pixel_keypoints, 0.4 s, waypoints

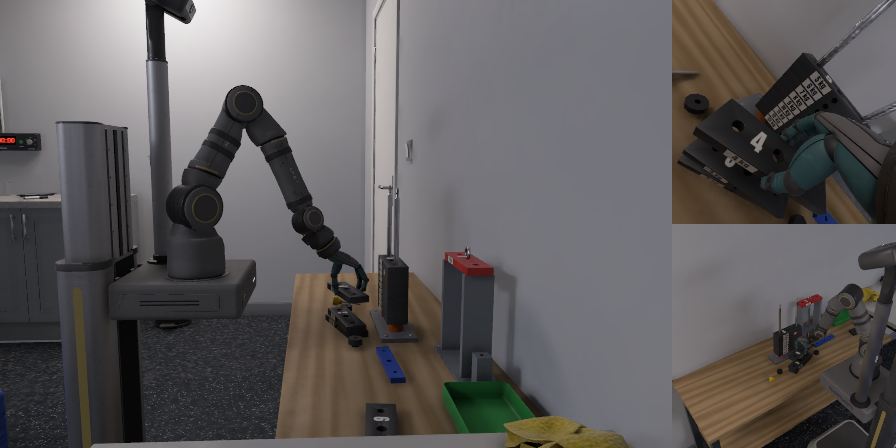R 30 172 1326, -1 99 16, 98 -3 21, 43, tips 11 12 104, 19 66 105, 5 69 105. Base. Camera 438, 0 -99 -13

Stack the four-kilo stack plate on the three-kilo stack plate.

R510562505500629506519627504t501506499i500498500m500497500 B500500500
